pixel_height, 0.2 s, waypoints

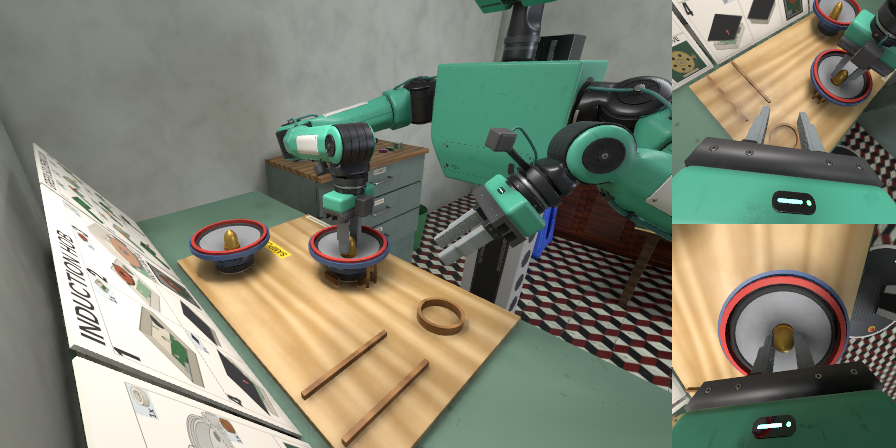R 23 329 587, 0 100 0, 63 0 77, 27. L 162 241 417, -70 70 12, 16 0 99, 41. Base. Camera 411, -1 43 90, 100 1 0

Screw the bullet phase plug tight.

R348243082502500500518 L445246170500500500500 B500500500
